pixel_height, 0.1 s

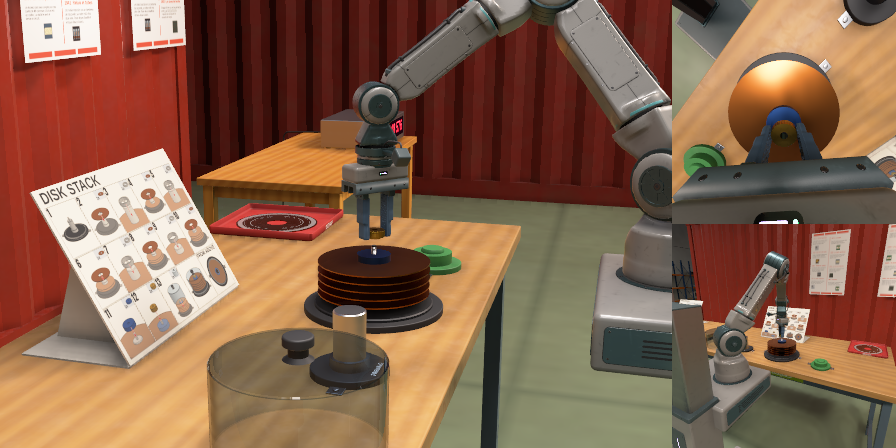R 67 401 1557, 0 100 0, -85 0 -53, 35. Base. Camera 547, 0 24 97, 100 0 0

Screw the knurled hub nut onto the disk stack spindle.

R373234138501497501490 B500500500
